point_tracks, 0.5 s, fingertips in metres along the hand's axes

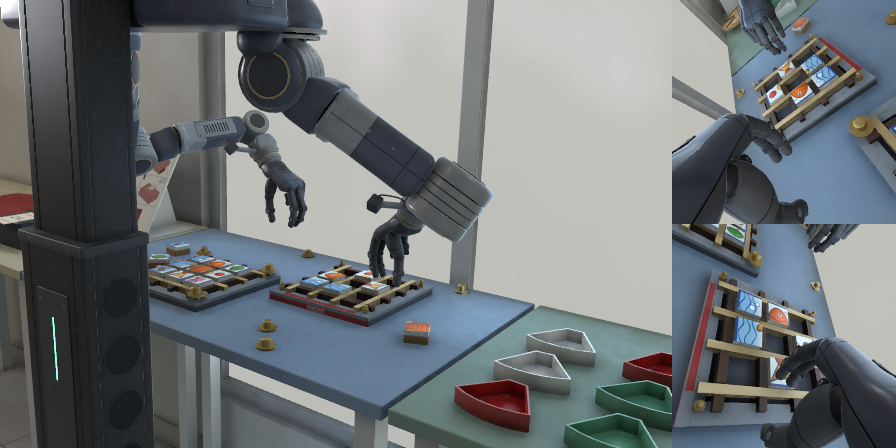R 103 102 1380, -2 97 23, -46 -21 87, 49, tips 15 15 125, 24 78 125, 7 79 126, -10 40 66, -21 39 59. L -126 -11 1642, -3 97 23, -80 -16 58, 49, tips 16 -14 124, 24 -79 125, 7 -79 126, -10 -40 66, -22 -39 60. Base. Camera 491, 2 -97 -23
0: (388.7, 215.5, 1.353)
1: (395.8, 278.9, 1.351)
2: (377.9, 269.5, 1.410)
3 thumb: (0.015, 0.015, 0.125)
4 index: (0.024, 0.078, 0.125)
5 middle: (0.007, 0.079, 0.126)
6 ring: (-0.010, 0.040, 0.066)
7 little: (-0.021, 0.039, 0.059)
10: (282.4, 168.1, 1.615)
11: (271.0, 216.0, 1.662)
12: (293.1, 220.5, 1.622)
13 thumb: (0.016, -0.014, 0.124)
14 index: (0.024, -0.079, 0.125)
15 middle: (0.007, -0.079, 0.126)
16 ring: (-0.010, -0.040, 0.066)
17 little: (-0.022, -0.039, 0.060)
base: (0.000, 0.000, 0.000)

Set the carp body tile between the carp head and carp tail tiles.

0: (394.8, 219.2, 1.326)
1: (388.4, 284.0, 1.321)
2: (395.9, 274.0, 1.385)
4 index: (0.024, 0.079, 0.125)
5 middle: (0.006, 0.079, 0.126)
6 ring: (-0.010, 0.041, 0.066)
7 little: (-0.022, 0.039, 0.059)
10: (282.4, 168.1, 1.615)
11: (271.0, 216.0, 1.662)
12: (293.1, 220.4, 1.623)
13 thumb: (0.015, -0.014, 0.124)
14 index: (0.024, -0.078, 0.125)
16 ring: (-0.010, -0.040, 0.065)
17 little: (-0.022, -0.040, 0.060)
